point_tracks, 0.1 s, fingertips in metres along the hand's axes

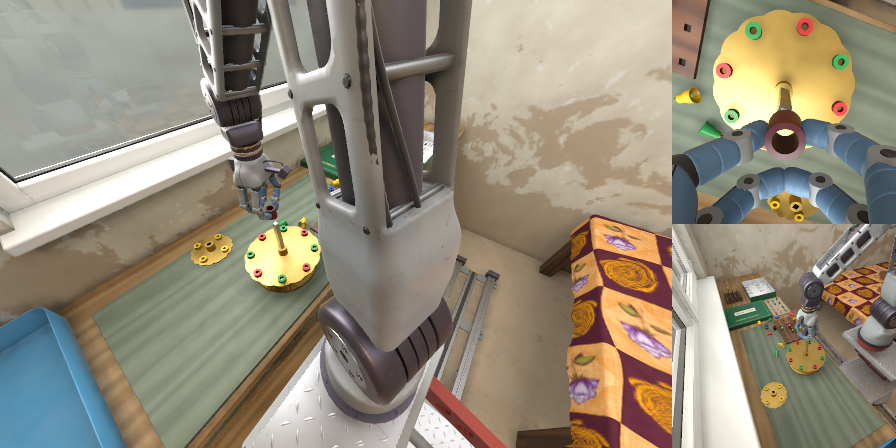R -180 -38 569, 0 71 71, -30 68 -67, 18, tips 18 -16 145, 18 18 145, -18 5 140, -18 -4 141. Base. Head -53 45. Camera 623, 0 -71 -71
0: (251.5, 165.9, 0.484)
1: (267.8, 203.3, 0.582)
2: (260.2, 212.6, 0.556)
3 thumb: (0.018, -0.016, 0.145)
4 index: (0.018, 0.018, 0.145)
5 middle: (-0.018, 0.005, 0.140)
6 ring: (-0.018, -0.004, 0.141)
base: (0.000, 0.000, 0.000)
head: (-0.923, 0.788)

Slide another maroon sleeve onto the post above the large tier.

0: (254.5, 171.6, 0.494)
1: (268.7, 209.1, 0.586)
2: (264.3, 214.8, 0.571)
3 thumb: (0.018, 0.022, 0.120)
4 index: (0.018, -0.033, 0.107)
5 middle: (-0.018, -0.032, 0.111)
6 ring: (-0.018, 0.032, 0.111)
